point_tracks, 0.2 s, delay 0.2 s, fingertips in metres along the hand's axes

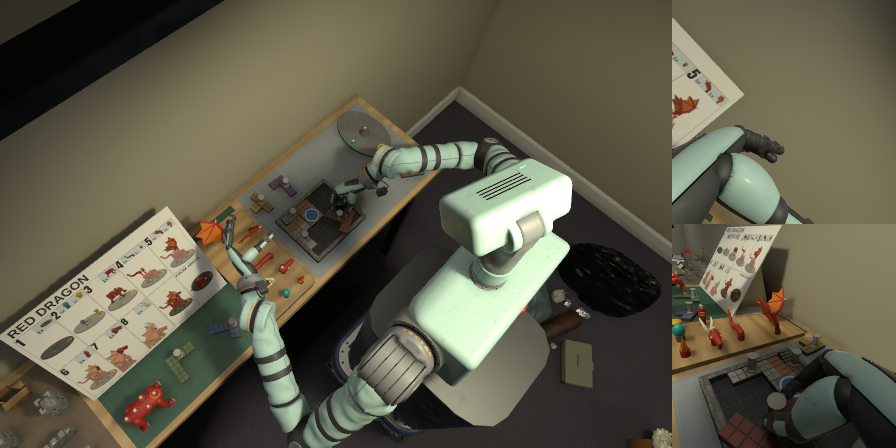R 12 -30 1322, -17 84 51, -97 -22 5, 2, tips 13 29 105, 13 52 105, 6 37 54. L -193 7 1078, 38 -88 29, 92 36 -12, 81, tips 13 10 103, 18 -89 104, 3 -89 105. Base. Camera 1265, 6 -40 -91
0: (347.0, 173.9, 1.261)
1: (343.1, 213.2, 1.321)
2: (335.3, 211.4, 1.322)
3 thumb: (0.013, 0.029, 0.105)
4 index: (0.013, 0.052, 0.105)
5 middle: (0.006, 0.037, 0.054)
10: (227.2, 274.0, 1.043)
11: (270.6, 234.2, 1.072)
12: (230.9, 218.3, 1.084)
13 thumb: (0.013, 0.010, 0.103)
14 index: (0.018, -0.089, 0.104)
15 middle: (0.003, -0.089, 0.105)
base: (0.000, 0.000, 0.000)

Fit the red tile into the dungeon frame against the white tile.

0: (337.7, 194.7, 1.241)
1: (324.0, 230.9, 1.303)
2: (318.1, 226.9, 1.307)
3 thumb: (0.014, 0.037, 0.103)
4 index: (0.014, 0.045, 0.103)
5 middle: (0.006, 0.038, 0.054)
10: (226.9, 274.3, 1.043)
11: (270.4, 234.5, 1.071)
12: (230.7, 218.6, 1.084)
